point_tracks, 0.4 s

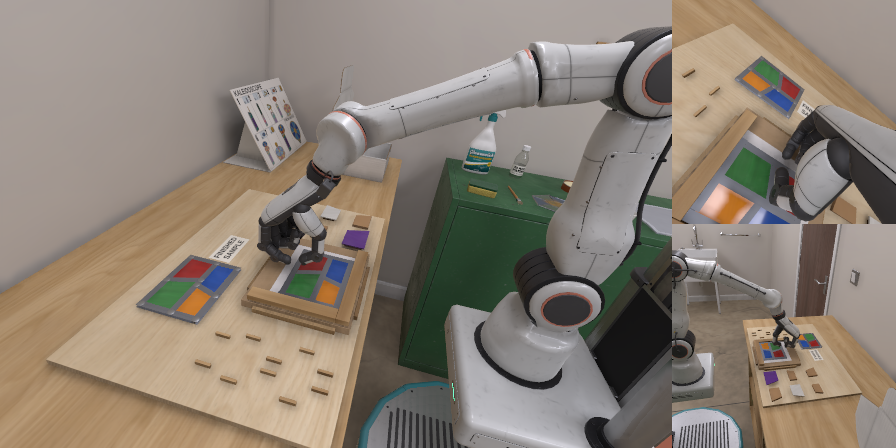R -83 83 691, 13 88 46, -96 0 27, 6, tips 24 47 155, 25 86 157, 9 62 105, -14 57 94, -30 55 84. Base. Camera 484, 12 -85 -51
0: (284.7, 211.2, 0.636)
1: (301.5, 262.6, 0.687)
2: (290.1, 262.1, 0.694)
3: (0.024, 0.047, 0.155)
4: (0.025, 0.086, 0.157)
5: (0.009, 0.062, 0.105)
6: (-0.014, 0.057, 0.094)
7: (-0.030, 0.055, 0.084)
base: (0.000, 0.000, 0.000)

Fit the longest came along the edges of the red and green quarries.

0: (284.8, 206.6, 0.632)
1: (303.7, 258.8, 0.682)
2: (288.0, 258.2, 0.691)
3: (0.024, 0.039, 0.155)
4: (0.024, 0.094, 0.157)
6: (-0.014, 0.057, 0.093)
7: (-0.030, 0.056, 0.084)
